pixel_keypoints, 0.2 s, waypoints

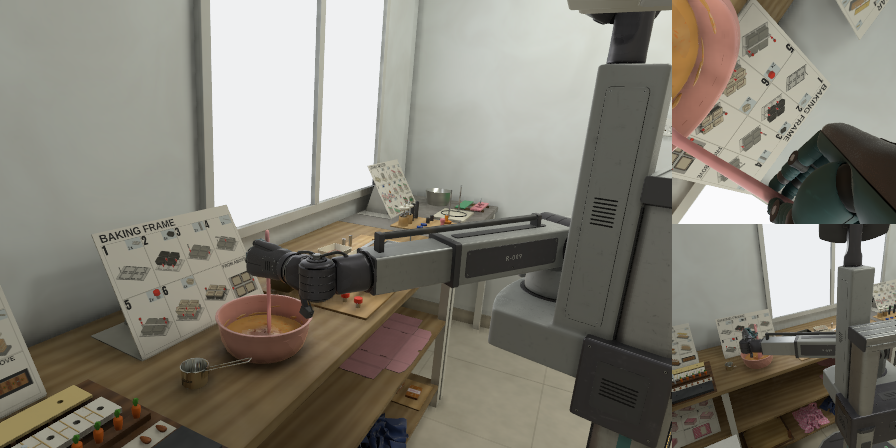R -157 76 1056, -5 -17 98, -100 -6 -6, 3, tips 14 39 121, 23 57 122, 6 58 122, -8 29 65, -16 31 56. Base. Camera 570, 4 -97 -25

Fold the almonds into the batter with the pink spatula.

R425570500435549500428548500t504520490i498491497m499490495r500500499l501500502 B500500500
